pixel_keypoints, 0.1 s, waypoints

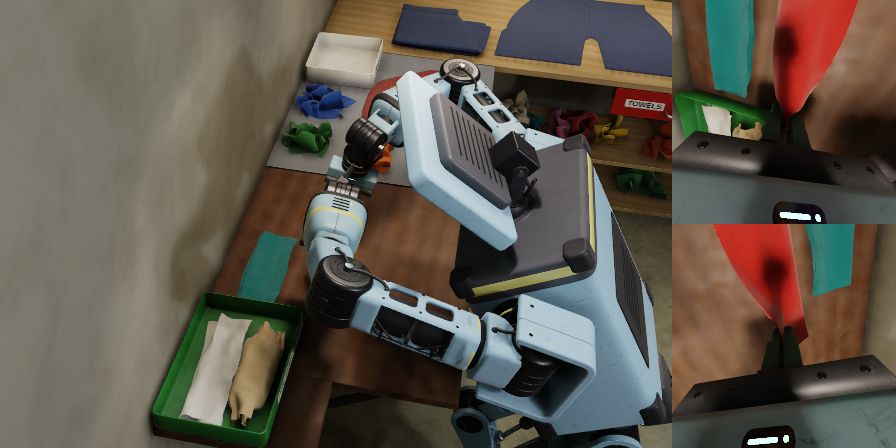R 9 -41 1956, -28 70 66, -94 -33 -4, 4. L -34 95 1806, -21 69 69, 96 29 0, 10. Base. Camera 1387, 3 -75 -67

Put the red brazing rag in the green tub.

R502417477495479478482472478 L480511474476572476466567476 B500500500
